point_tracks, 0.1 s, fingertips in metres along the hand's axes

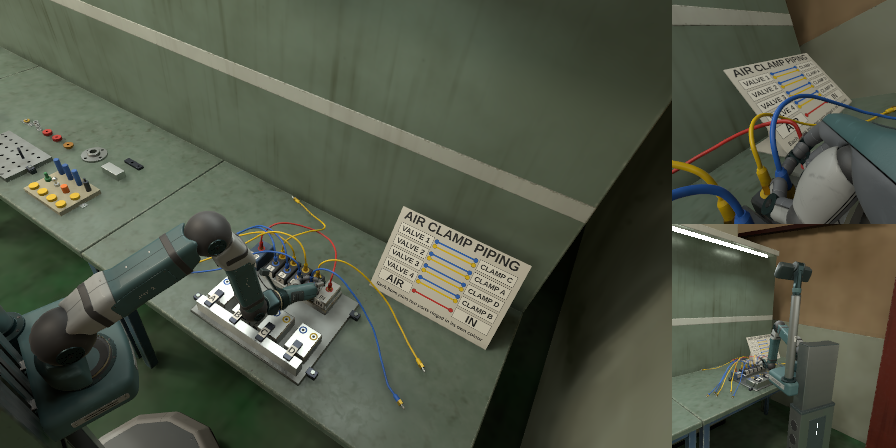R -74 174 1350, 23 -28 93, 97 9 -21, 1, tips 20 35 106, 19 57 107, 7 45 62. Base. Camera 1156, 9 -71 -70
0: (300.6, 293.6, 1.238)
1: (308.8, 276.8, 1.352)
2: (315.2, 277.6, 1.348)
3 thumb: (0.020, 0.035, 0.106)
4 index: (0.019, 0.057, 0.107)
5 middle: (0.007, 0.045, 0.062)
base: (0.000, 0.000, 0.000)

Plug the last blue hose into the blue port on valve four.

0: (299.9, 295.5, 1.244)
1: (308.7, 278.8, 1.358)
2: (314.6, 279.4, 1.354)
3 thumb: (0.020, 0.054, 0.094)
4 index: (0.023, 0.039, 0.095)
5 middle: (0.007, 0.045, 0.063)
